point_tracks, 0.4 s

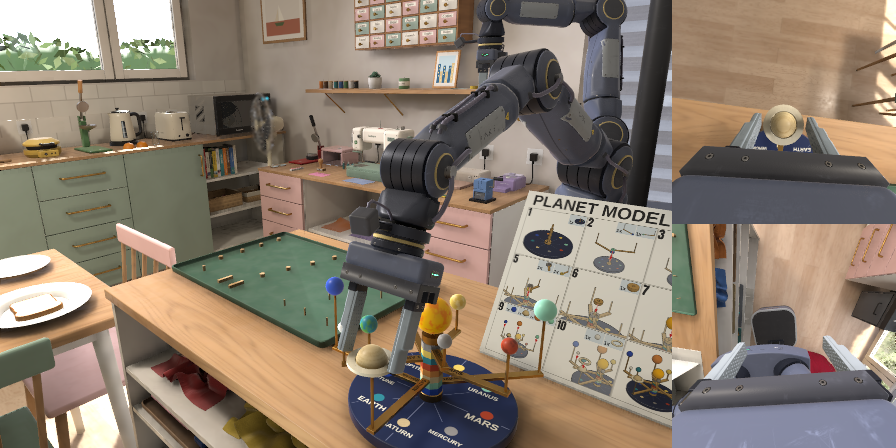R 424 -360 1384, 3 96 29, 48 -27 83, 110. L 42 150 583, -25 97 -2, -74 -17 64, 64. Base. Camera 1317, -3 -96 -29
0: (489.1, 49.0, 1.349)
1: (481.1, 95.6, 1.330)
2: (491.5, 93.3, 1.438)
10: (395.1, 251.4, 0.586)
11: (343.4, 338.6, 0.610)
12: (399.8, 362.8, 0.556)
base: (0.000, 0.000, 0.000)

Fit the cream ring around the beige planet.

0: (489.2, 49.0, 1.349)
1: (481.1, 95.6, 1.330)
2: (491.5, 93.3, 1.439)
10: (395.0, 246.1, 0.584)
11: (340.7, 332.7, 0.611)
12: (402.7, 358.8, 0.552)
